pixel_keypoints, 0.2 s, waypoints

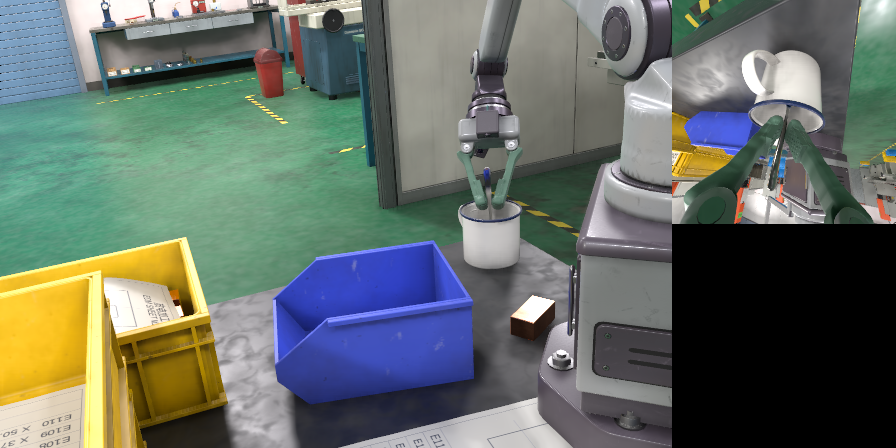R 223 -35 928, -6 96 -26, 96 -3 -29, 5. Camera 1208, -11 -92 -37

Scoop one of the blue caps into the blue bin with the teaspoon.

R651349500645463499658462501
